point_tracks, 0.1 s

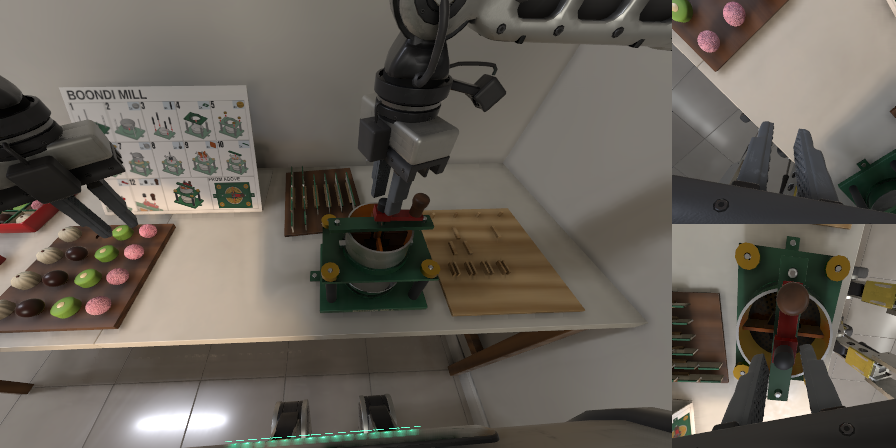R 72 -38 321, 0 66 76, 38 70 -61, 30. L -307 -2 311, 0 65 76, 79 -47 40, 20. Base. Camera 1294, 0 -66 -75
0: (404.6, 109.3, 0.231)
1: (376.5, 185.9, 0.336)
2: (394.3, 207.6, 0.306)
10: (22.8, 141.5, 0.220)
11: (130.8, 215.0, 0.319)
12: (96.5, 228.5, 0.303)
base: (0.000, 0.000, 0.000)

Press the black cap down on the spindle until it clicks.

0: (406.7, 100.4, 0.224)
1: (377.2, 181.3, 0.330)
2: (395.5, 203.1, 0.300)
10: (22.7, 141.3, 0.220)
11: (130.8, 214.9, 0.319)
12: (96.5, 228.4, 0.303)
